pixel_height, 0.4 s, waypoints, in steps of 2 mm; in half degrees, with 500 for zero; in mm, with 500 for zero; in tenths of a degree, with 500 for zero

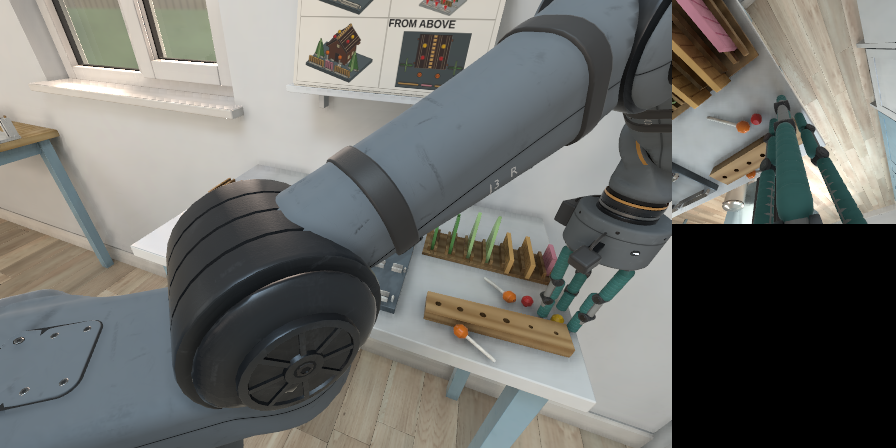R 385 405 340, 0 100 0, 98 0 -20, 34. Base. Camera 1248, 1 56 83, 100 -1 0

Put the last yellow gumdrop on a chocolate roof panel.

R560311422500500500484 B500500500
